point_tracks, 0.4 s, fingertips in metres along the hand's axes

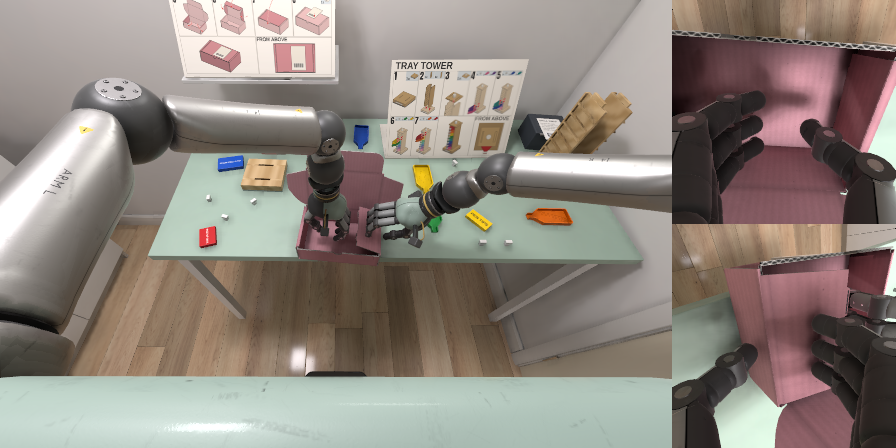R 115 17 738, -62 38 69, -78 -42 -47, 45, tips 0 -32 145, 23 31 146, 0 31 146, -23 31 147. L -21 12 753, 0 56 83, -99 -9 6, 31, tips 0 23 145, 23 -24 147, 0 -26 147, -23 -24 147. Base. Head 0 56. Camera 1502, 0 -56 -83
0: (416.3, 211.1, 0.655)
1: (387.5, 234.6, 0.753)
2: (369.9, 224.5, 0.722)
3 thumb: (0.000, -0.032, 0.145)
4 index: (0.023, 0.031, 0.146)
5 middle: (0.000, 0.031, 0.146)
6 ring: (-0.023, 0.031, 0.147)
10: (325.9, 199.5, 0.654)
11: (317.6, 226.7, 0.755)
12: (336.5, 228.5, 0.752)
13 thumb: (0.000, 0.023, 0.145)
14 index: (0.023, -0.024, 0.147)
15 middle: (0.000, -0.026, 0.147)
16 ring: (-0.023, -0.024, 0.147)
base: (0.000, 0.000, 0.000)
head: (0.002, 0.977)

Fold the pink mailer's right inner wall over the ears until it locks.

0: (410.7, 211.5, 0.658)
1: (387.0, 236.2, 0.758)
2: (368.0, 227.3, 0.733)
3 thumb: (0.000, -0.033, 0.145)
4 index: (0.023, 0.030, 0.147)
5 middle: (0.000, 0.030, 0.147)
10: (302.3, 182.9, 0.601)
11: (296.9, 214.7, 0.701)
12: (316.7, 216.5, 0.698)
13 thumb: (0.000, 0.024, 0.145)
14 index: (0.023, -0.023, 0.147)
15 middle: (0.000, -0.024, 0.147)
base: (0.000, 0.000, 0.001)
